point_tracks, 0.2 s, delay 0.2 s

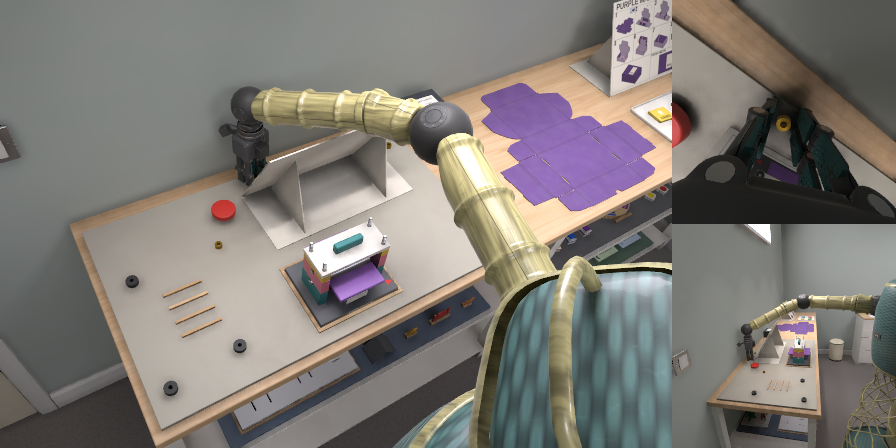R -223 -131 1448, -10 62 78, 62 -57 54, 30. Base. Camera 1097, 10 -62 -78
0: (249.7, 139.8, 1.354)
1: (244.0, 178.3, 1.434)
2: (257.2, 168.5, 1.461)
base: (0.000, 0.000, 0.000)

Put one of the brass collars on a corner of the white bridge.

0: (249.6, 140.0, 1.354)
1: (247.9, 175.5, 1.442)
2: (253.3, 171.6, 1.453)
